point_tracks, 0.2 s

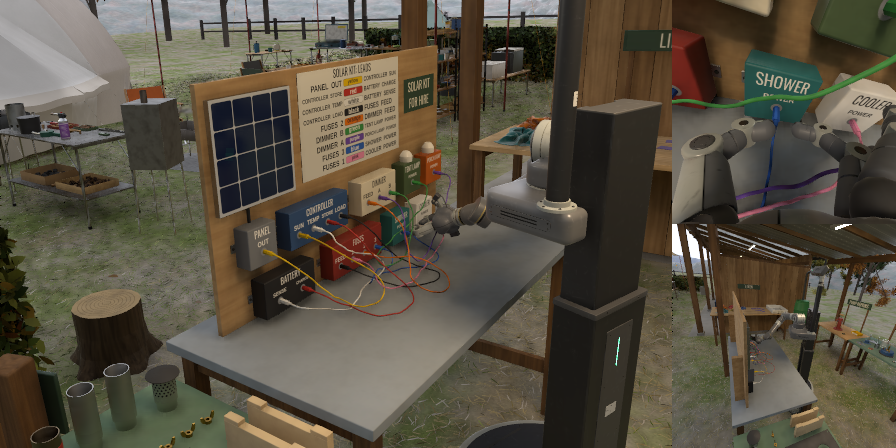R 293 5 2247, -66 15 73, 60 -47 64, 19, tips 0 -23 158, 30 124 157, 0 20 160, -30 125 157. Base. Camera 851, -4 -94 -33
0: (443.4, 219.1, 2.159)
1: (414.0, 227.0, 2.234)
2: (419.7, 221.8, 2.259)
3: (0.000, -0.023, 0.158)
4: (0.030, 0.124, 0.157)
5: (0.000, 0.020, 0.160)
6: (-0.030, 0.125, 0.157)
base: (0.000, 0.000, 0.000)

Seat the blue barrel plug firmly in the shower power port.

0: (439.1, 222.4, 2.170)
1: (410.1, 230.2, 2.245)
2: (415.9, 225.0, 2.271)
4: (0.030, 0.124, 0.156)
5: (0.000, 0.020, 0.161)
